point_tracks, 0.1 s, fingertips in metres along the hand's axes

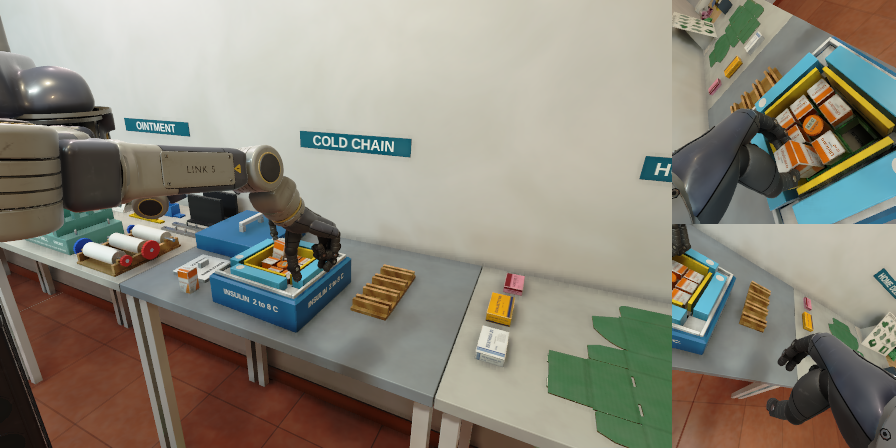R -46 82 718, 0 93 36, 74 -25 63, 47, tips 15 16 124, 23 78 125, 7 78 125, -10 40 66, -21 39 59. L -153 51 1133, -7 89 46, -85 -30 43, 33, tips 16 -22 124, 23 -71 125, 7 -71 125, -10 -43 56, -22 -42 51. Base. Camera 589, 0 -93 -36
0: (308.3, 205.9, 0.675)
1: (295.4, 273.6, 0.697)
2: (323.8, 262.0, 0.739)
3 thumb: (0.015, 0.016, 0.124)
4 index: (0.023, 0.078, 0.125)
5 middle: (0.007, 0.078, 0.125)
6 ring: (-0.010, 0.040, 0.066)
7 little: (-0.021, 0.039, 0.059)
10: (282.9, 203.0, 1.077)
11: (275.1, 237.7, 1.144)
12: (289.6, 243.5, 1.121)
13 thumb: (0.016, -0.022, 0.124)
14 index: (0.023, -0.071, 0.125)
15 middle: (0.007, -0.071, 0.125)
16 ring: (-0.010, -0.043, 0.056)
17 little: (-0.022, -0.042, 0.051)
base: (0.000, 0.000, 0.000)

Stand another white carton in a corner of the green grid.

0: (307.9, 205.8, 0.674)
1: (295.0, 273.5, 0.697)
2: (323.5, 261.8, 0.739)
7 little: (-0.021, 0.039, 0.060)
10: (284.4, 203.7, 1.080)
11: (278.6, 239.1, 1.143)
12: (289.1, 243.3, 1.126)
13 thumb: (0.016, -0.034, 0.122)
14 index: (0.023, -0.065, 0.124)
15 middle: (0.007, -0.066, 0.124)
